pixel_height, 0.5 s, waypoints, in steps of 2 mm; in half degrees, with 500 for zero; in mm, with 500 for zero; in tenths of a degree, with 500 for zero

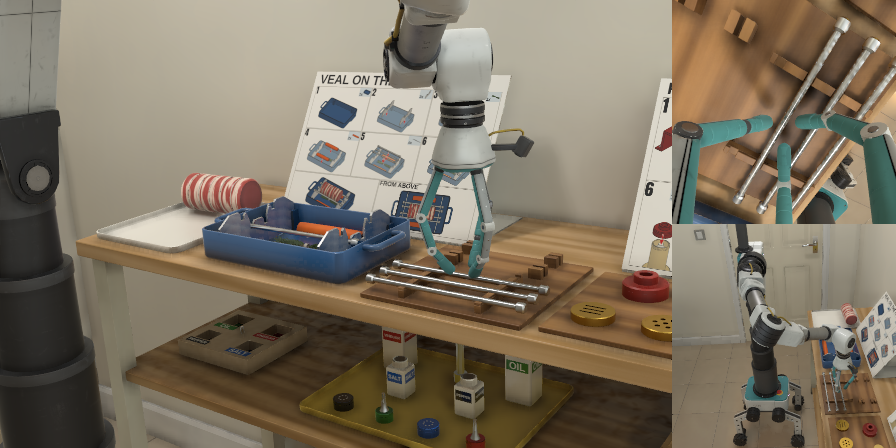R 158 410 1151, 0 100 0, -61 0 -79, 28, tips 0 -21 200, 18 10 199, -18 10 199. Base. Camera 1251, -2 28 96, 100 6 0

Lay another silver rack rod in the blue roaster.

R464276412500499500501t500500499i500500500m500500500 B500500500
